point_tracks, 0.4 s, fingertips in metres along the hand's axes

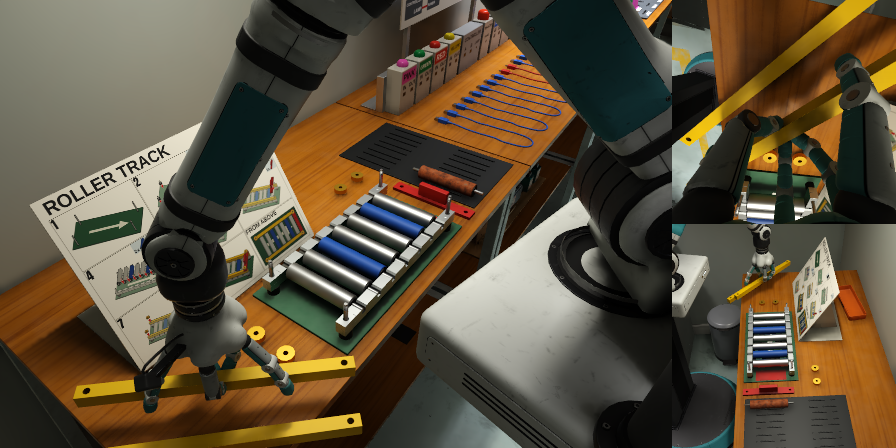R -161 212 684, 1 78 63, -13 -62 77, 16, tips 0 -15 146, 89 -29 145, 9 14 145, -8 14 145, -91 -29 144. Base. Camera 662, -1 -78 -63
0: (203.8, 319.1, 0.609)
1: (218.4, 387.4, 0.670)
2: (219.6, 365.0, 0.698)
3 thumb: (0.000, -0.015, 0.146)
4 index: (0.089, -0.029, 0.145)
5 middle: (0.009, 0.014, 0.145)
6 ring: (-0.008, 0.014, 0.145)
7 little: (-0.091, -0.029, 0.144)
base: (0.000, 0.000, 0.000)

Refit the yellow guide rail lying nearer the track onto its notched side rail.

0: (201.9, 313.7, 0.603)
1: (216.9, 382.5, 0.665)
2: (218.1, 361.4, 0.691)
3 thumb: (0.000, 0.019, 0.119)
5 middle: (-0.003, -0.013, 0.125)
6 ring: (0.004, -0.014, 0.124)
7 little: (-0.090, -0.029, 0.145)
